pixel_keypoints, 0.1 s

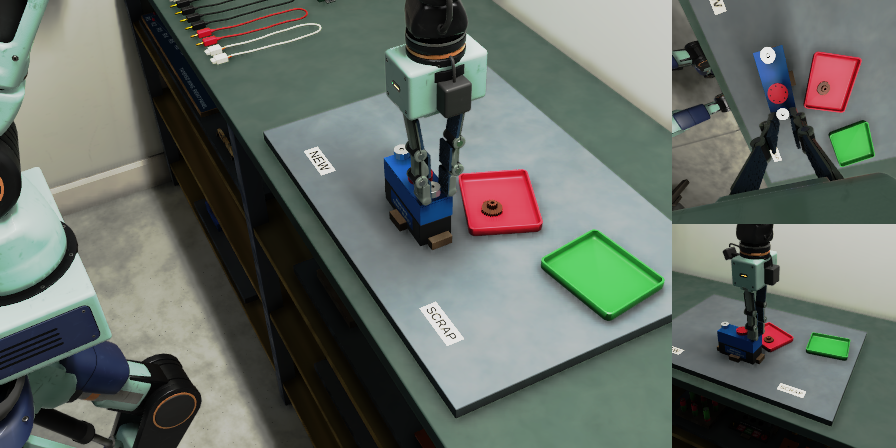R 119 -51 1011, 8 74 67, 91 -32 25, 20. Base. Camera 761, -7 -74 -67

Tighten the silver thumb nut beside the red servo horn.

R595313501580438507609437494 B500500500
